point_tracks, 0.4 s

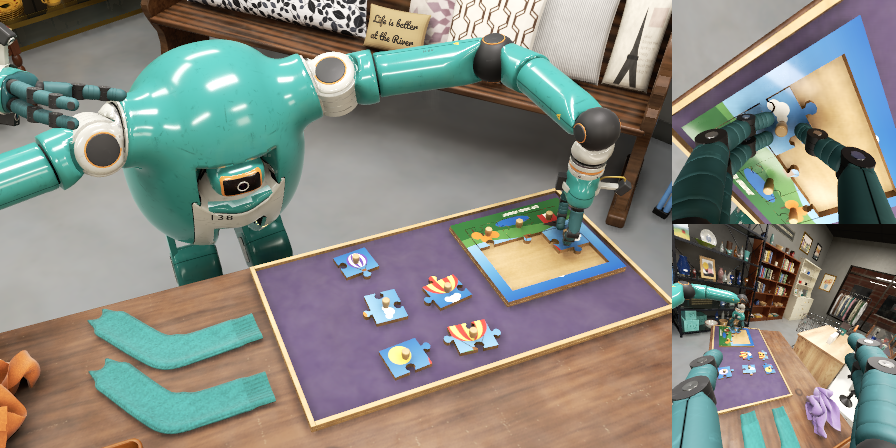R -316 -157 857, 99 16 -3, -8 33 -94, 126, tips 0 -75 146, 12 74 147, -12 74 147. L 440 13 1254, 3 73 69, -22 68 -70, 21, tips 0 20 146, 12 -18 147, -12 -19 147. Base. Camera 873, -2 -76 -65
0: (1.5, 87.8, 0.860)
1: (113.7, 93.7, 0.926)
2: (65.2, 112.0, 0.788)
3: (0.000, -0.075, 0.146)
4: (0.012, 0.074, 0.147)
5: (-0.012, 0.074, 0.147)
10: (580.7, 181.2, 1.171)
11: (566.9, 237.3, 1.239)
12: (566.4, 222.5, 1.268)
13: (0.000, 0.020, 0.146)
14: (0.012, -0.018, 0.147)
15: (-0.012, -0.019, 0.147)
base: (0.000, 0.000, 0.000)

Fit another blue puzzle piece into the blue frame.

0: (1.4, 87.8, 0.860)
1: (113.6, 93.6, 0.926)
2: (65.2, 111.8, 0.788)
10: (581.2, 179.4, 1.169)
11: (567.4, 236.7, 1.235)
12: (566.8, 220.0, 1.268)
13: (0.000, 0.022, 0.146)
14: (0.012, -0.021, 0.147)
15: (-0.012, -0.022, 0.147)
